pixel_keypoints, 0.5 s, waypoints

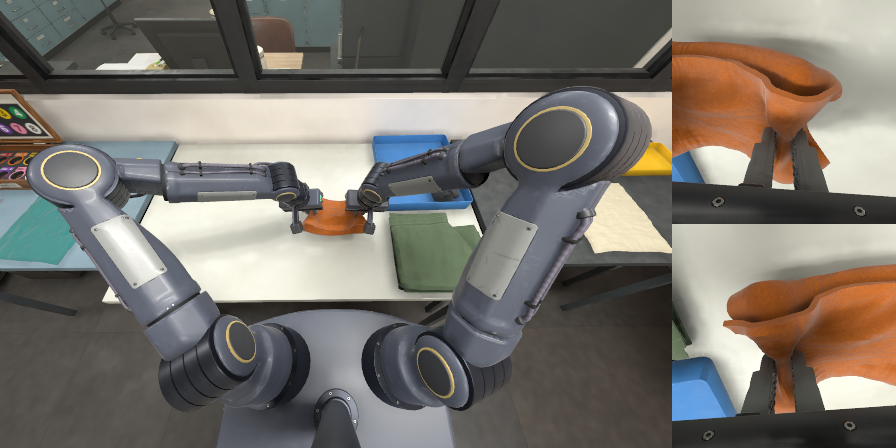R 71 -40 742, -12 23 97, -99 -3 -12, 13. L -75 -42 742, 19 22 96, -98 4 19, 14. Base. Head 0 58. Camera 1514, 0 -53 -85

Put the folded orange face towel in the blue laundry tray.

R532460500525480499518479501 L462459500471479499479478502 B508370484 E500500
